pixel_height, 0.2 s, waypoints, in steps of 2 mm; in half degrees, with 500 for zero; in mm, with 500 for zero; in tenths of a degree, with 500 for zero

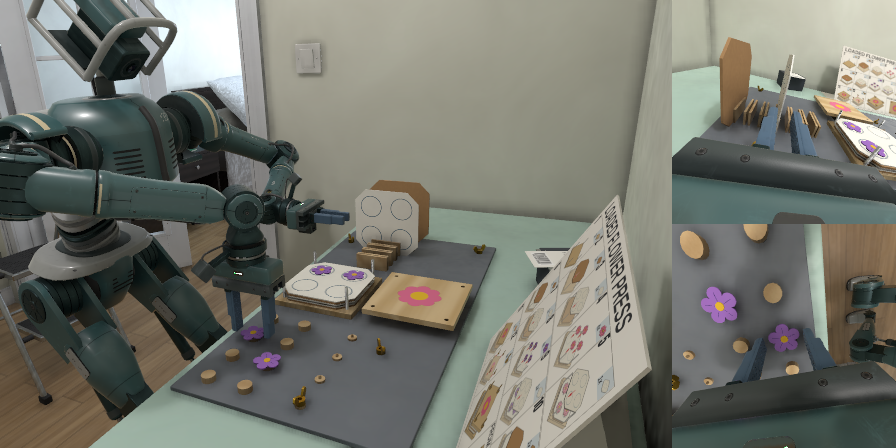R -156 439 748, 0 100 -1, -91 0 42, 52. L -1 389 1141, 90 0 -43, -43 -1 -90, 19. Base. Camera 1232, -1 33 94, 100 4 0

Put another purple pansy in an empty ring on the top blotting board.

R252327394500500499500 B500500500
